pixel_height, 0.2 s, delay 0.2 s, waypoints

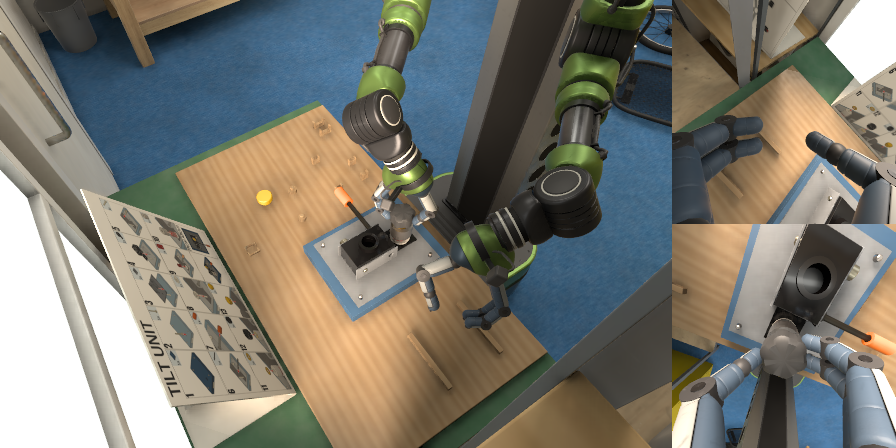R 101 763 531, 0 100 0, -89 0 46, 39, tips 0 -30 145, 12 26 146, -12 26 146. L 146 683 283, -37 76 -54, -93 -24 29, 40, tips 0 29 130, 12 -28 130, -12 -28 131. Base. Camera 886, -3 83 56, 100 4 0

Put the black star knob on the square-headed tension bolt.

R402214120500539499486t500526491i500480494m500478492 L448316203500500500499t500500500i500500500m500500500 B500500500
